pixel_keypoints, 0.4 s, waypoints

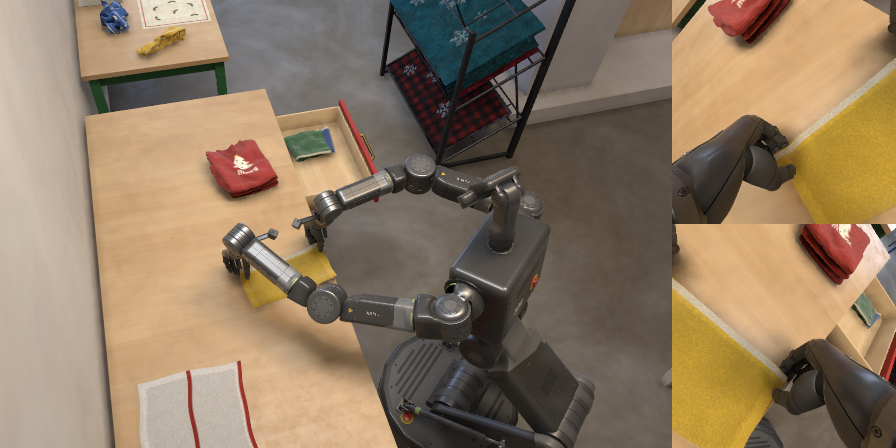R -60 71 1945, 15 83 54, -51 -41 76, 18, tips 15 30 125, 21 63 125, 4 63 125, -13 63 122, -27 65 110. L -279 150 1868, 7 83 55, 37 49 -79, 18, tips 15 -30 124, 21 -63 125, 4 -63 125, -13 -63 122, -27 -63 110. Base. Camera 2383, 6 -62 -78

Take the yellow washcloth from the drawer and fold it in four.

R473481499483532497476523501t500495500i500505500m500506500r500506500l500507500 L402518499411573497407560502t500505500i500495500m500495500r500494500l500493500 B500500500
